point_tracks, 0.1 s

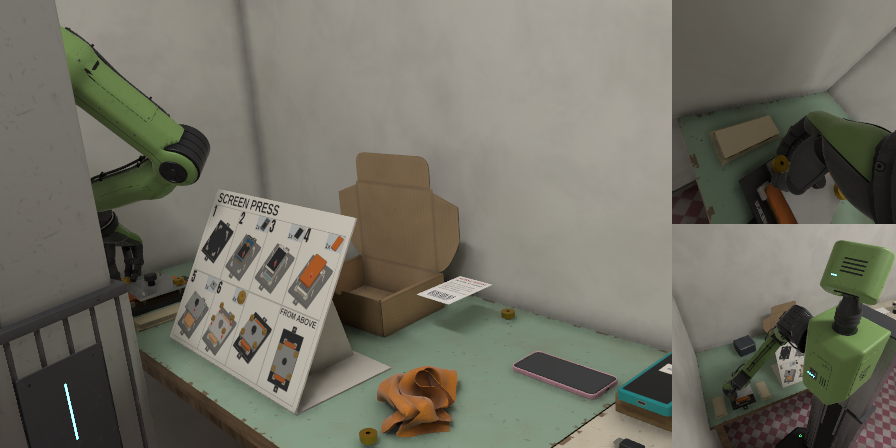R -477 122 1567, 8 98 18, 36 -20 91, 25, tips 15 27 124, 24 66 125, 6 66 125, -10 42 60. Base. Camera 528, -10 -96 -26
0: (116.3, 225.0, 1.545)
1: (117.3, 279.9, 1.547)
2: (129.9, 274.5, 1.587)
3: (0.015, 0.027, 0.124)
4: (0.024, 0.066, 0.125)
5: (0.006, 0.066, 0.125)
6: (-0.010, 0.042, 0.060)
base: (0.000, 0.000, 0.000)

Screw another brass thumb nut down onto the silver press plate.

0: (114.2, 225.5, 1.543)
1: (121.8, 279.9, 1.546)
2: (124.8, 274.8, 1.588)
3: (0.015, 0.028, 0.124)
5: (0.006, 0.065, 0.125)
6: (-0.010, 0.041, 0.065)
